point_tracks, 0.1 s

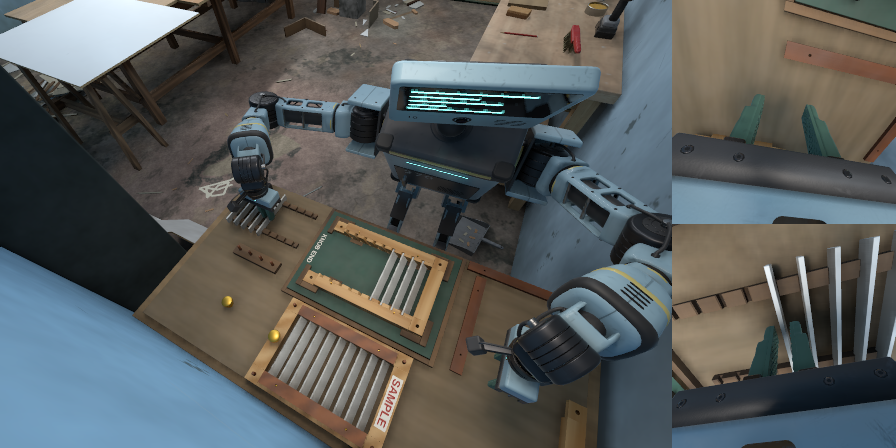R -218 -29 959, 6 55 83, -89 -36 30, 16. L 319 289 589, 6 56 83, 47 -75 47, 45. Base. Camera 1675, -6 -55 -83
0: (256.6, 189.8, 0.859)
1: (271.6, 215.8, 0.954)
2: (262.5, 211.9, 0.964)
10: (526.0, 359.1, 0.489)
11: (500.8, 354.3, 0.604)
12: (493.8, 386.9, 0.573)
base: (0.000, 0.000, 0.000)

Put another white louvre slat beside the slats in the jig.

0: (257.3, 191.3, 0.865)
1: (272.1, 217.0, 0.960)
2: (263.1, 213.2, 0.970)
10: (526.1, 359.1, 0.489)
11: (500.9, 354.2, 0.604)
12: (493.8, 386.8, 0.573)
